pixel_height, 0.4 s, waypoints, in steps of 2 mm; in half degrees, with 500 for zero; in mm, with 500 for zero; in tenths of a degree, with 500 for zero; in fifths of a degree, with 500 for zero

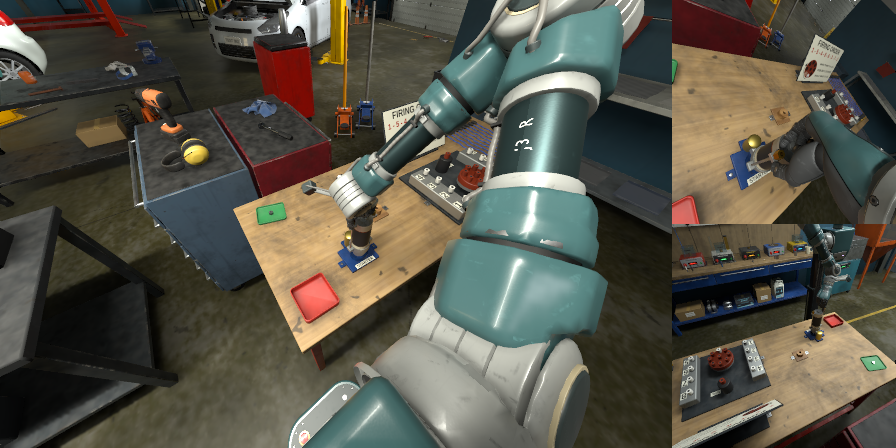R 49 489 420, -1 100 0, 32 0 95, 14, tips 15 26 125, 15 67 126, 6 44 74, -10 40 66, -21 39 59. Base. Head -38 50. Camera 1551, 0 77 64, 100 0 0

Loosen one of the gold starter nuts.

R352220530499587499500t500500500i499500500m500500500r500500499l500500500 B500500500 E501500
